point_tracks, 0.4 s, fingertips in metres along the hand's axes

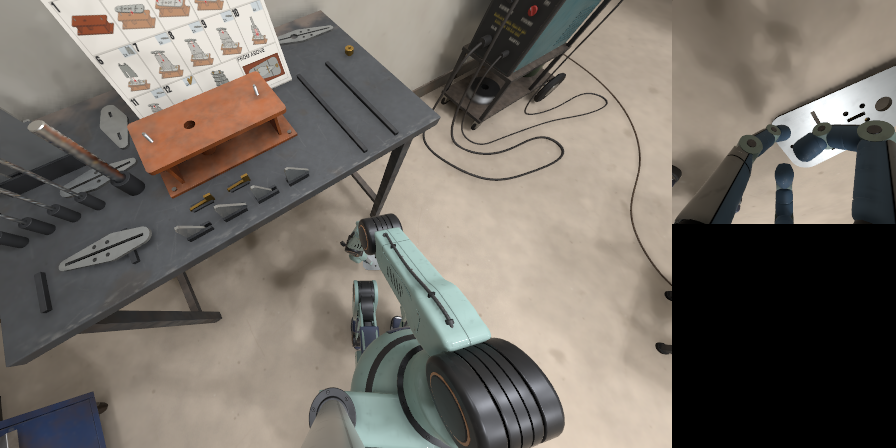R 128 180 1182, 19 36 91, 89 -46 -1, 10, tips 0 0 146, 17 9 108, -16 10 108. Base. Camera 1242, 0 -37 -93
0: (356.9, 251.6, 1.072)
1: (356.8, 258.4, 1.182)
2: (361.8, 255.8, 1.182)
3 thumb: (0.000, 0.000, 0.146)
4 index: (0.017, 0.009, 0.108)
5 middle: (-0.016, 0.010, 0.108)
base: (0.000, 0.000, 0.000)

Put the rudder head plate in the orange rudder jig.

0: (356.9, 254.4, 1.091)
1: (356.5, 259.6, 1.204)
2: (361.5, 257.0, 1.203)
base: (0.000, 0.000, 0.001)
